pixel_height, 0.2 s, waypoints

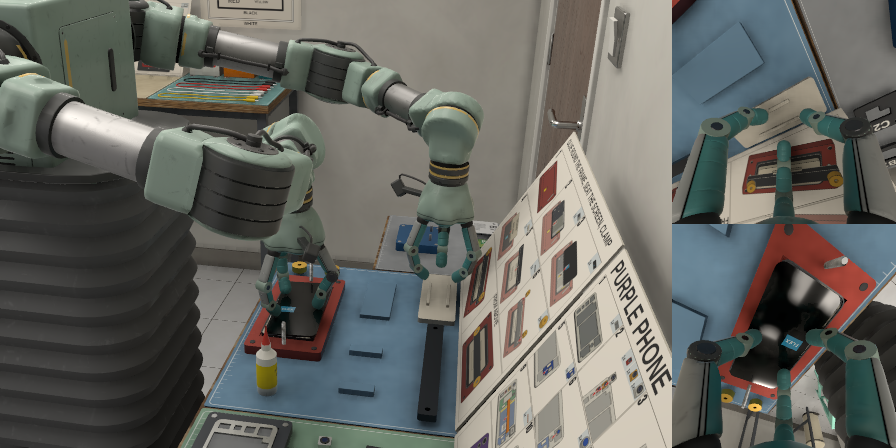R -57 548 987, 0 100 0, -99 0 17, 58, tips 0 -37 147, 32 18 146, -32 19 146. L 176 534 1064, 0 100 0, 17 0 99, 42, tips 0 29 146, 25 -15 146, -25 -15 146. Base. Camera 583, 1 40 92, 100 -2 0

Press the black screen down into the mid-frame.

R292299030500500500501t500500500i500500500m500500500 L440267049500500500501t500500500i500500500m500500500 B500500500
